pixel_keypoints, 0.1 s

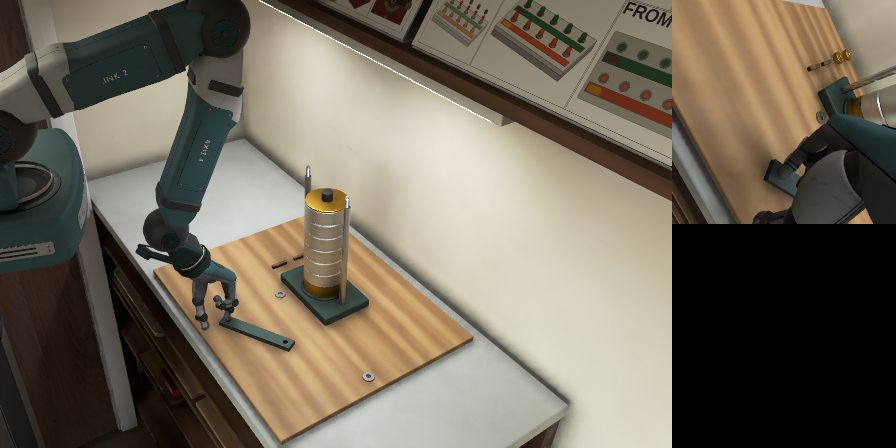R -229 181 1281, -2 96 29, 65 -20 73, 23, tips 15 20 124, 16 73 125, 6 43 74. Base. Camera 928, 3 -82 -57

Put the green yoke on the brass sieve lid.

R374540516368633513385621518t500500500i501503501m500500500 B500500500
